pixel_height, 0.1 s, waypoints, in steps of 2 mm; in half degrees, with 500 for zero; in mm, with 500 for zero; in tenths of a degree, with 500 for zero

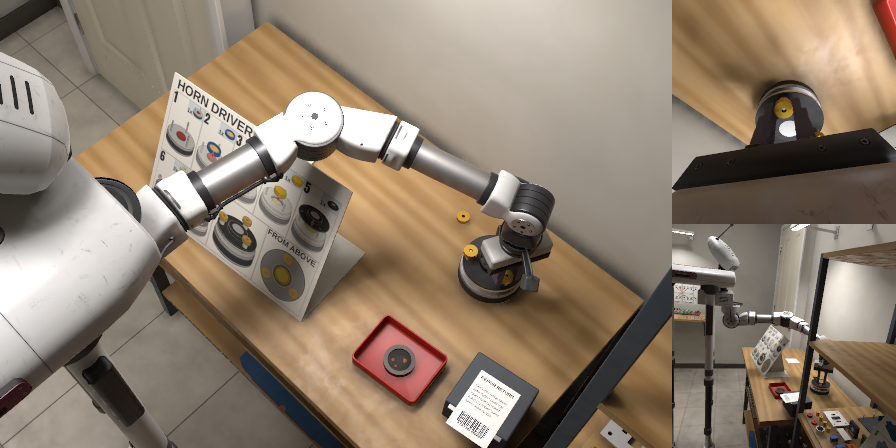R 288 1301 684, 0 100 1, -95 1 -31, 24. Base. Camera 2195, -1 85 52, 100 1 0

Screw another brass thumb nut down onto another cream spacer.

R505275446500615502497 B500500500
